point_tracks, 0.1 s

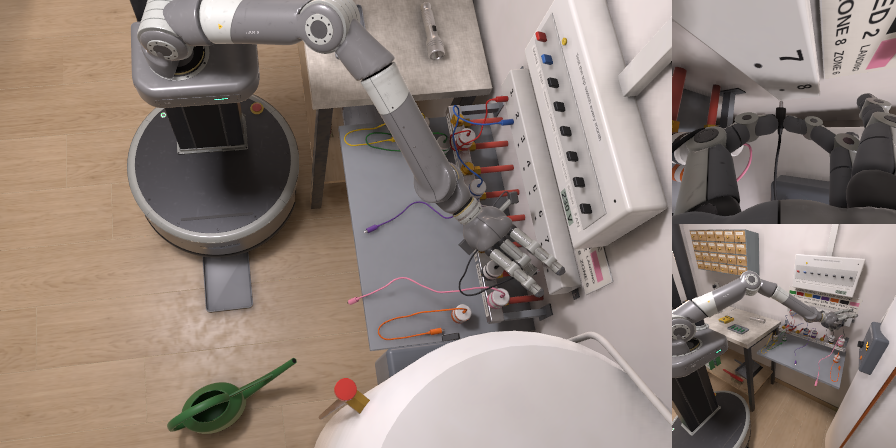R 415 103 1404, 72 69 11, 7 8 -99, 6, tips 0 -20 158, 30 102 173, 0 9 161, -30 102 173. Base. Camera 1597, 6 -31 -95
0: (489.0, 232.3, 1.391)
1: (525.2, 269.8, 1.417)
2: (529.6, 271.6, 1.391)
3: (0.000, -0.020, 0.158)
4: (0.030, 0.102, 0.173)
5: (0.000, 0.009, 0.161)
6: (-0.030, 0.102, 0.173)
base: (0.000, 0.000, 0.000)

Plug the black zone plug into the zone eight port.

0: (497.2, 229.8, 1.389)
1: (532.1, 268.8, 1.413)
2: (535.8, 270.2, 1.394)
3: (0.000, -0.015, 0.156)
4: (0.030, 0.101, 0.173)
5: (0.000, 0.002, 0.157)
6: (-0.030, 0.101, 0.173)
